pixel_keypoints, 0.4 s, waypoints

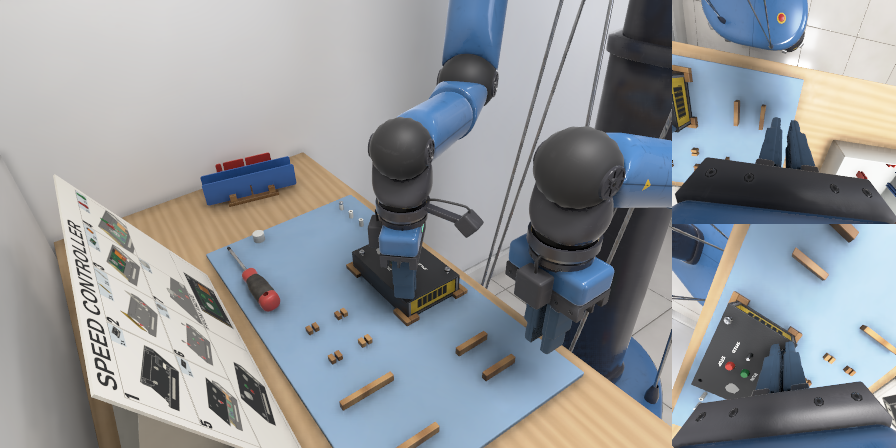R 101 91 737, 10 81 57, -26 58 -77, 8. L 245 130 594, 10 81 57, 51 45 -73, 12. Camera 566, -10 -81 -57

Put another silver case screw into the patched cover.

R566491500574588489561595511 L721544500
